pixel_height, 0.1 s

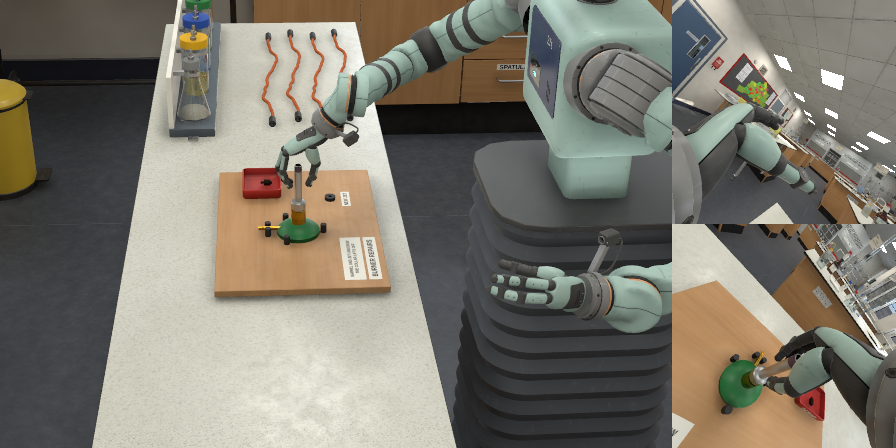R -56 1014 1888, 0 100 1, -100 0 0, 23, tips 12 22 104, 20 57 105, 5 57 105. L 228 797 1234, -95 -11 29, 25 30 92, 81, tips 13 10 103, 18 -89 104, 3 -89 105. Base. Camera 1145, 1 51 86, 100 -1 0

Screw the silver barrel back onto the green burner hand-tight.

R298180131499445499501t500500500i500499500m500500499 L501273347 B500500500
